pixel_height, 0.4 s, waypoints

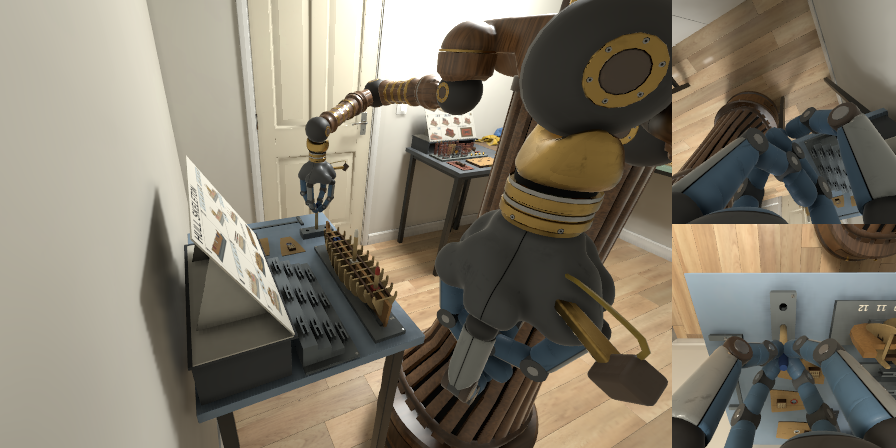R -50 525 1068, 0 100 0, -37 0 -93, 7, tips 0 -13 179, 13 0 179, 0 13 179, -14 0 179. L 161 288 214, 1 100 0, -73 1 -68, 4, tips 0 16 166, -25 0 113, -1 -7 177, 15 0 151. Base. Camera 645, 2 49 87, 100 -4 0

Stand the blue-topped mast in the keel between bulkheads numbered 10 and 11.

R321193193500500500493t500508496i487500493m500487493r513500493 L480372357500500500501t500501503i499500501m500499499r502500498 B500500500
